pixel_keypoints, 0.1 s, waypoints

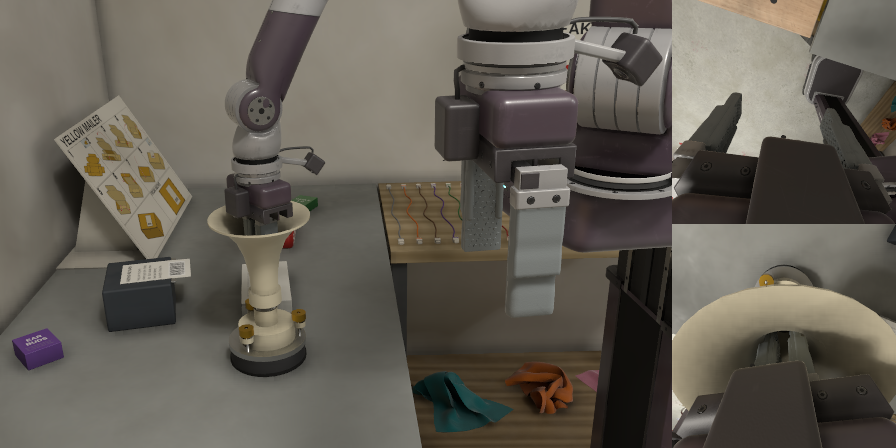R -106 51 1040, 2 93 36, -63 -27 73, 15. L 114 26 493, 3 93 36, -10 -36 93, 94. Base. Camera 1399, -3 -93 -36

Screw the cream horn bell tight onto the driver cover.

R421438501436564496417548507 L675294501641510500694611500 B500500500
